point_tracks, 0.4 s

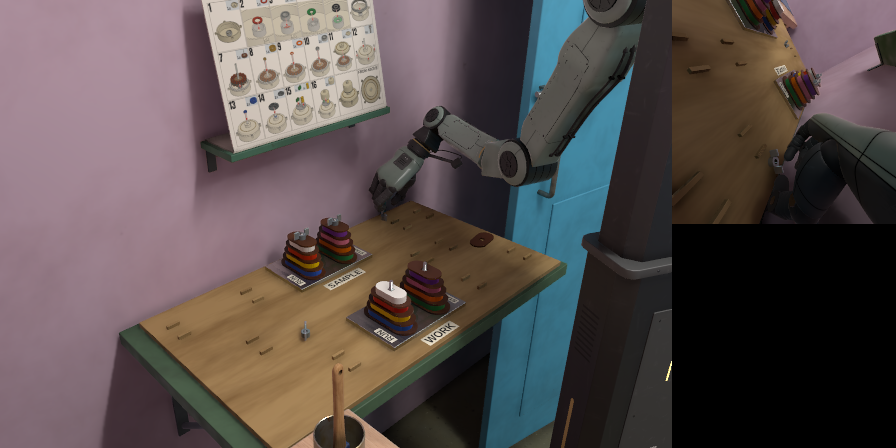R 136 -47 1676, -26 69 67, -71 34 -62, 13, tips 23 33 129, 24 80 131, 8 52 89, -13 48 80. Base. Camera 777, -2 -89 -46
0: (400.2, 172.1, 1.596)
1: (389.6, 203.5, 1.687)
2: (381.5, 207.5, 1.666)
3: (0.023, 0.033, 0.129)
4: (0.024, 0.080, 0.131)
5: (0.008, 0.052, 0.089)
6: (-0.013, 0.048, 0.080)
base: (0.000, 0.000, 0.000)

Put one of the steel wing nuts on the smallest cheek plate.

0: (399.1, 174.2, 1.596)
1: (388.6, 205.4, 1.687)
2: (380.4, 209.4, 1.666)
4: (0.023, 0.080, 0.131)
5: (0.008, 0.052, 0.090)
6: (-0.013, 0.048, 0.079)
